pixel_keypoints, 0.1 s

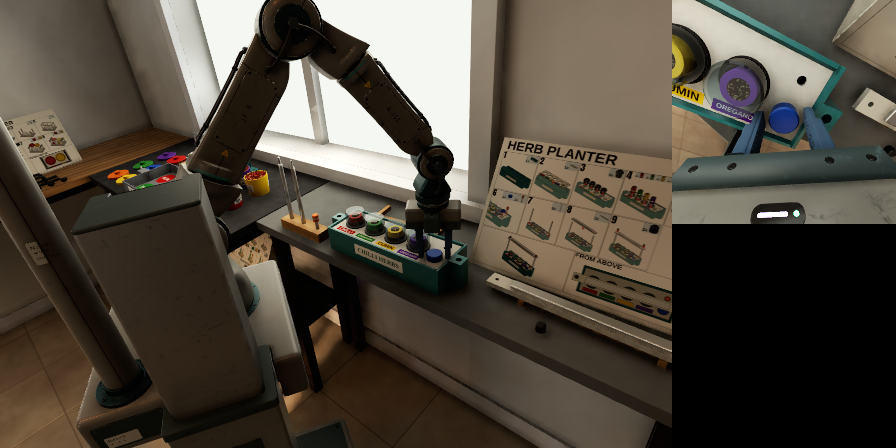R 218 62 918, 14 85 50, 96 1 -29, 46. Base. Camera 624, -14 -86 -50

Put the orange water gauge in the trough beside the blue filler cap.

R595463495 B500500500
